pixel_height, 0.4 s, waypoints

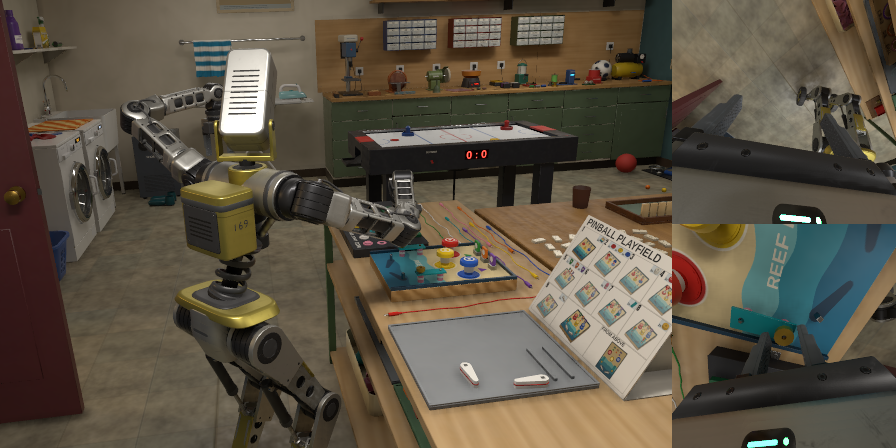R 195 658 1759, 0 100 0, -78 0 -63, 37. L -414 389 1955, 0 100 0, 76 0 -66, 110. Base. Camera 748, -1 32 95, 100 3 0

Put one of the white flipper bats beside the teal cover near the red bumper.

R402237103500498500499 B500500500
